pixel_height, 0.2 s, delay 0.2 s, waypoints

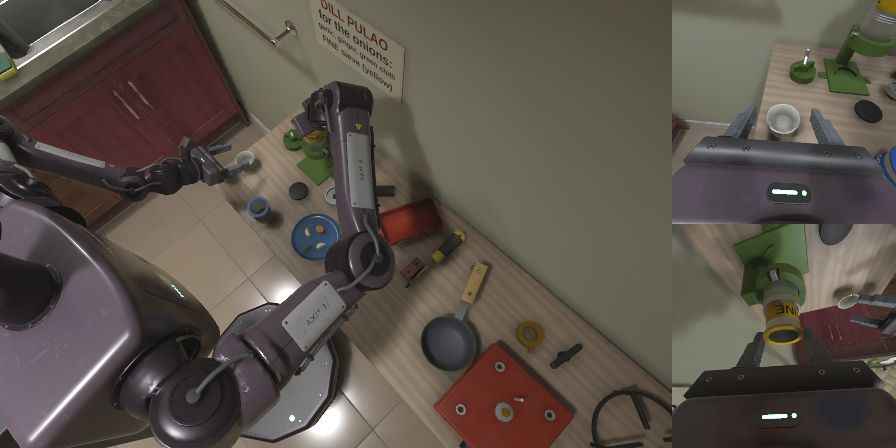R -148 759 595, -31 81 50, -86 -2 -51, 56. L -389 884 596, 63 50 59, 69 0 -73, 78. Base. Camera 952, -10 92 39, 99 11 0

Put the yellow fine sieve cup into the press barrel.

R312127171500500500491 L235155067 B500500500
